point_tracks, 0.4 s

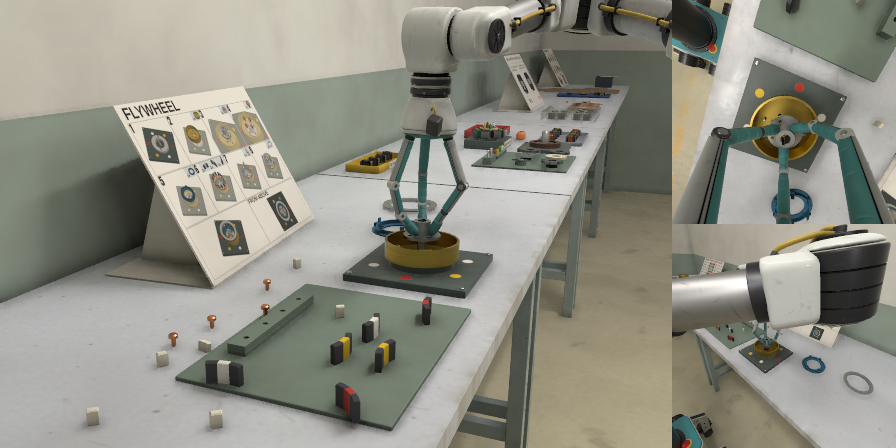R 137 5 1082, -1 96 27, -85 -15 51, 20, tips 0 -14 198, 14 9 198, -16 9 199. Base. Camera 356, 0 -96 -26
0: (426.2, 150.2, 1.050)
1: (434.2, 228.2, 1.072)
2: (411.0, 224.3, 1.093)
3: (0.000, -0.014, 0.198)
4: (0.014, 0.009, 0.198)
5: (-0.016, 0.009, 0.199)
base: (0.000, 0.000, 0.000)

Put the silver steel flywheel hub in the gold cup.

0: (425.8, 155.9, 1.052)
1: (434.8, 234.0, 1.073)
2: (409.5, 229.5, 1.095)
3: (0.000, 0.009, 0.190)
4: (-0.021, -0.011, 0.180)
5: (0.020, -0.010, 0.180)
